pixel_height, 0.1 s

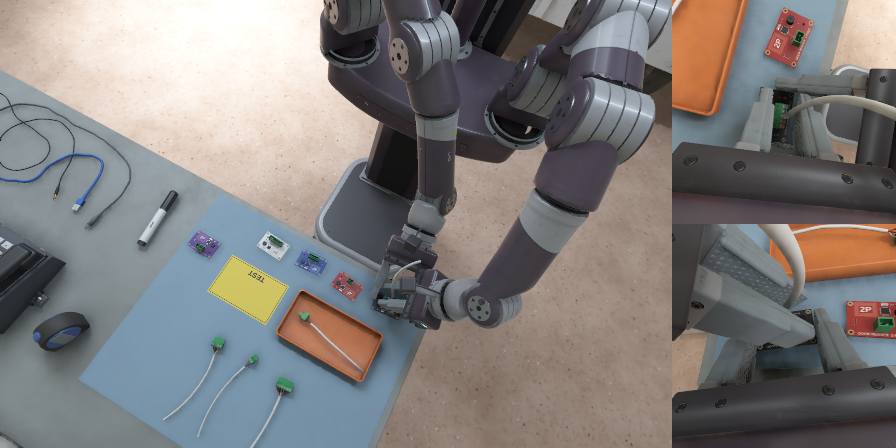R 172 750 155, -33 53 -78, -92 0 38, 59. L 163 725 153, -51 84 20, 38 1 92, 24. Camera 768, 7 92 39, 100 -8 0

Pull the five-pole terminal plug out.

R389298014501500500488 L388297035500500500500
